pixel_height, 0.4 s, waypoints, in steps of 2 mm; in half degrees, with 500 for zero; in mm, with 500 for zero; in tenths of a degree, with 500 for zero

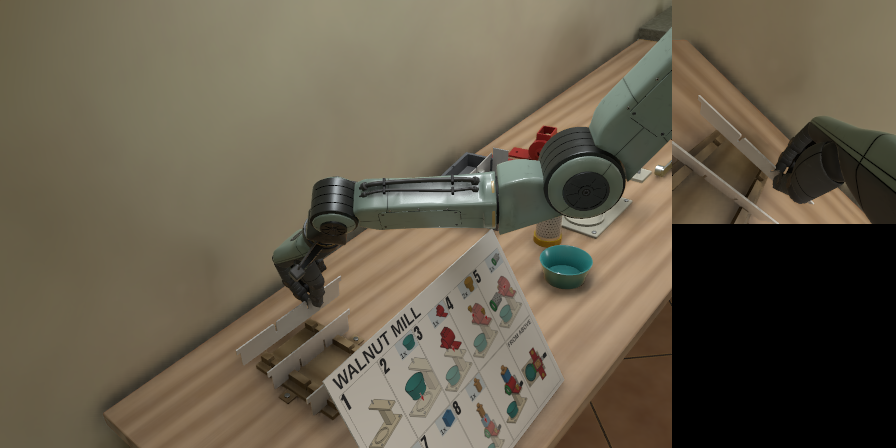R -114 763 942, 17 98 8, -72 7 69, 0, tips 20 47 148, 27 64 147, 6 62 145, -13 49 80. Base. Camera 1692, -5 54 84, 100 9 0

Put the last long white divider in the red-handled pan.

R366243479497494500500t503521492i500490496m501492495r500500500 B500500500
